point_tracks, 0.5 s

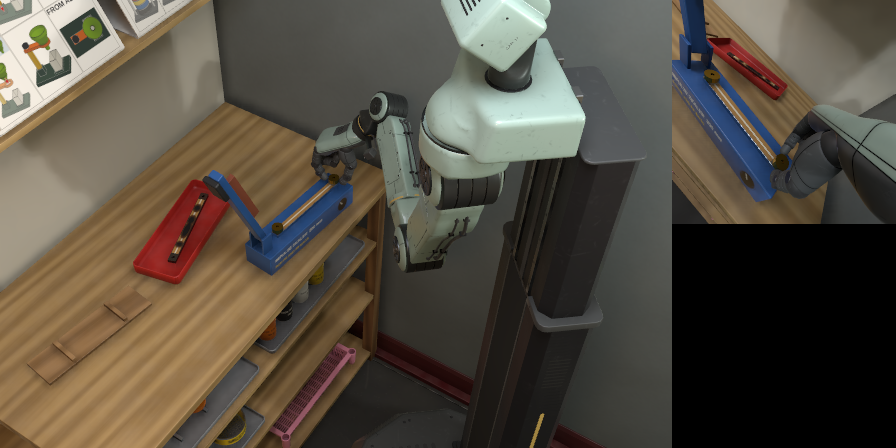R -6 -116 2096, 0 69 73, -95 -24 22, 15, tips 20 32 148, 20 80 149, 8 52 87, -13 49 77. Base. Camera 1531, 0 -69 -73
0: (332.7, 138.4, 2.009)
1: (339.4, 177.3, 2.092)
2: (325.8, 174.1, 2.100)
3: (0.020, 0.032, 0.148)
4: (0.020, 0.080, 0.149)
5: (0.008, 0.052, 0.087)
6: (-0.013, 0.049, 0.077)
base: (0.000, 0.000, 0.000)

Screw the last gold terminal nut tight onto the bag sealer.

0: (333.0, 138.3, 2.008)
1: (340.4, 176.1, 2.094)
2: (325.5, 174.9, 2.097)
3: (0.020, 0.030, 0.148)
4: (0.020, 0.083, 0.149)
5: (0.008, 0.052, 0.089)
6: (-0.013, 0.049, 0.080)
